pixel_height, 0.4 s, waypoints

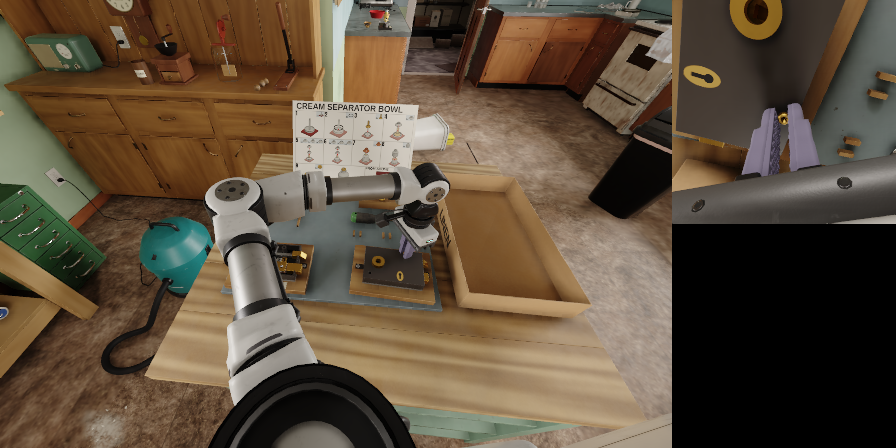R 183 541 411, 0 100 1, -38 -1 92, 10. Base. Camera 612, 0 73 69, 100 0 0

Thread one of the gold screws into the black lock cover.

R405250072500435500515 B500500500
